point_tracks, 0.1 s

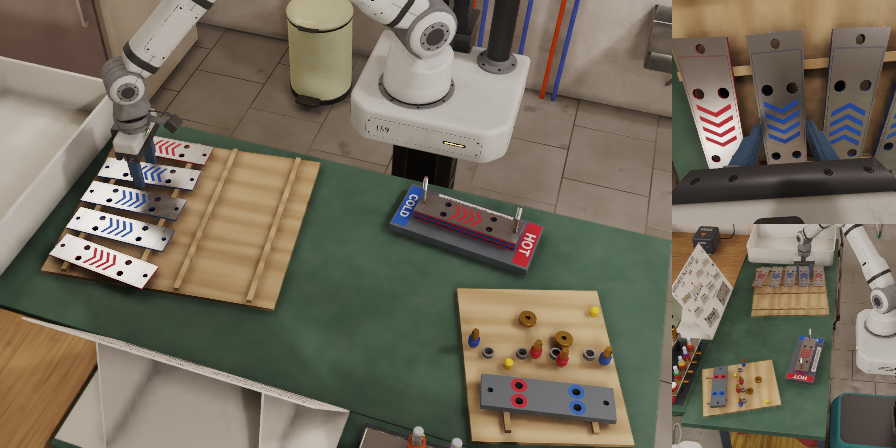R -385 -108 1634, 0 68 73, -21 72 -67, 54. Base. Camera 1156, 0 -68 -74
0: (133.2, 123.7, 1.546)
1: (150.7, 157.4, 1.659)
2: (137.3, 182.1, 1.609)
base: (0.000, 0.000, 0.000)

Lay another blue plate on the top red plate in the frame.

0: (132.9, 121.2, 1.541)
1: (149.1, 157.4, 1.649)
2: (138.3, 177.5, 1.609)
